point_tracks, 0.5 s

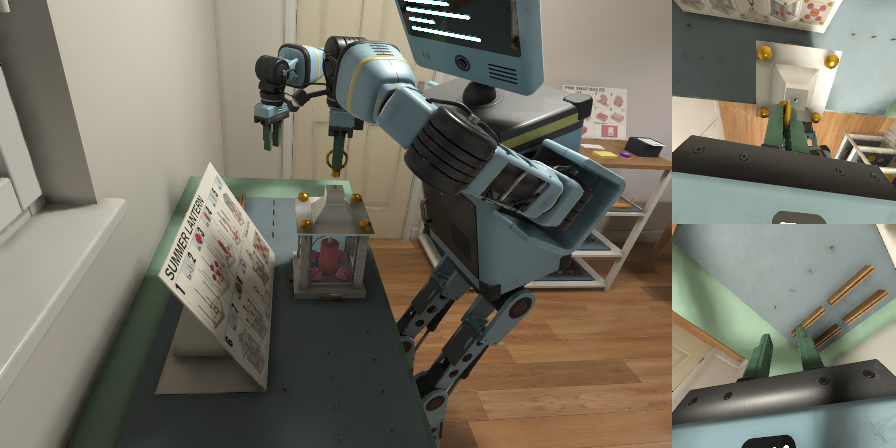R -190 -236 1188, -9 86 51, -44 43 -79, 33. L 2 -129 846, -9 86 50, 1 -51 86, 6. Base. Camera 1514, 8 -86 -51
0: (271.3, 102.3, 1.127)
1: (275.9, 140.8, 1.209)
2: (265.8, 145.6, 1.167)
10: (341.4, 104.1, 0.785)
11: (336.1, 159.3, 0.857)
12: (336.0, 163.8, 0.835)
base: (0.000, 0.000, 0.000)

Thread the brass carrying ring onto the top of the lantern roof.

0: (271.2, 102.4, 1.127)
1: (275.9, 140.9, 1.209)
2: (265.8, 145.7, 1.168)
10: (343.2, 106.6, 0.810)
11: (337.4, 160.3, 0.880)
12: (338.4, 163.9, 0.863)
